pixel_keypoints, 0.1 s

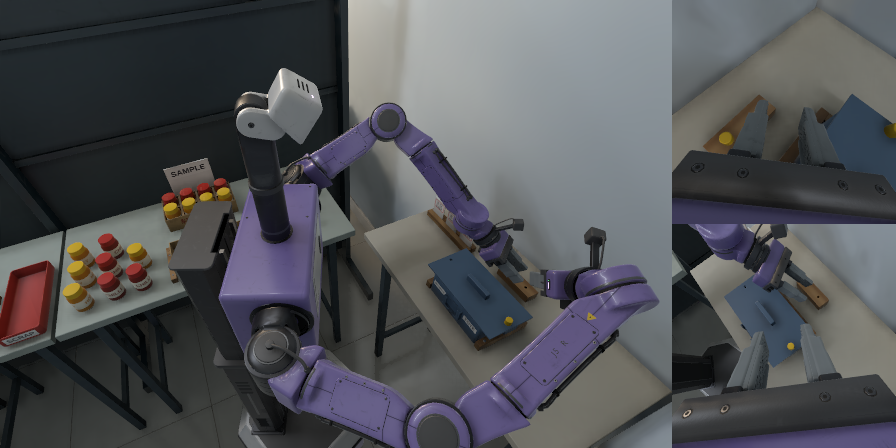R 432 114 748, 7 5 100, 100 2 -8, 38. L 502 134 1002, 68 72 12, -54 61 -58, 36. Base. Camera 934, -3 -71 -70

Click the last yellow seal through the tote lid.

R743591500 L653516544678569547681549547 B500500500
